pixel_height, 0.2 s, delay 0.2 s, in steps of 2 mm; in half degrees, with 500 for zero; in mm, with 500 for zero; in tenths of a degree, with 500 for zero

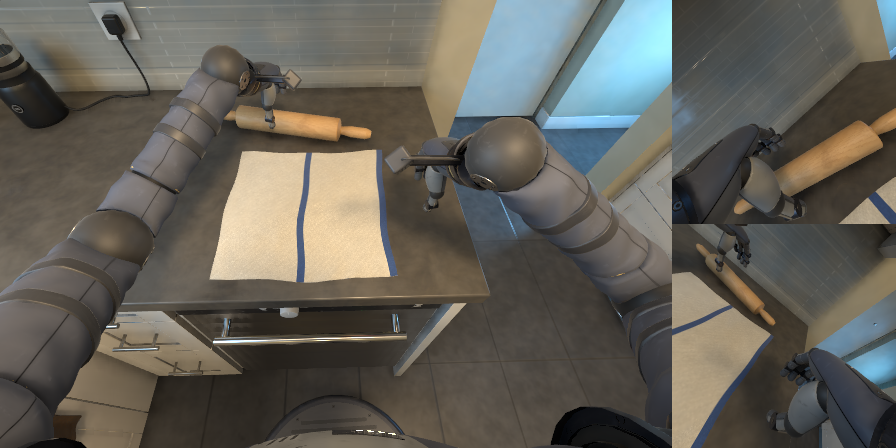R 155 405 361, 0 100 8, -2 -7 100, 53, tips 15 16 124, 21 82 125, 4 84 125, -12 84 122, -27 85 109. L -137 425 637, 4 97 26, -15 26 -95, 82, tips 15 1 124, 21 -96 125, 4 -96 125, -12 -97 122, -28 -97 106. Base. Camera 1437, 0 81 58, 100 0 0

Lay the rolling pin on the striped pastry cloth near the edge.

R417192514502500500505t500495500i500501500m500499500r500500500l499500500 L286100503506503500501t500501500i500499500m500501500r500500500l500500500 B500500500
